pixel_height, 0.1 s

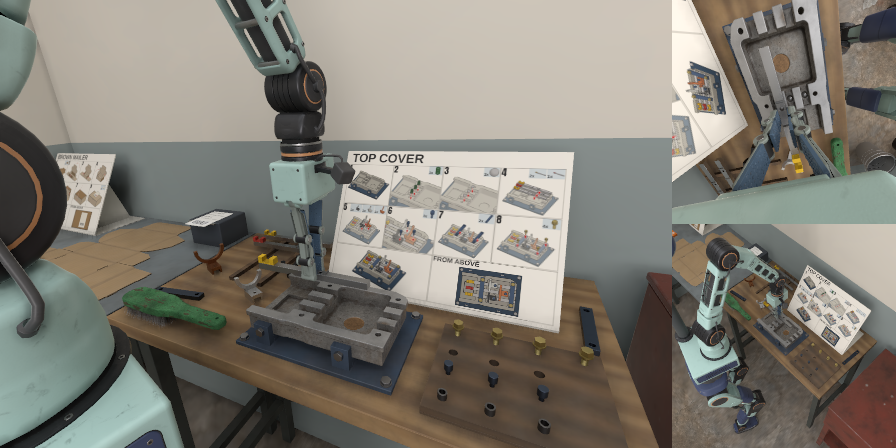R -56 261 519, 0 100 0, -45 0 -89, 13. Base. Camera 360, -2 34 94, 100 6 0

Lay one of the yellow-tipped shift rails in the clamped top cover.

R322277097499500500487 B500500500
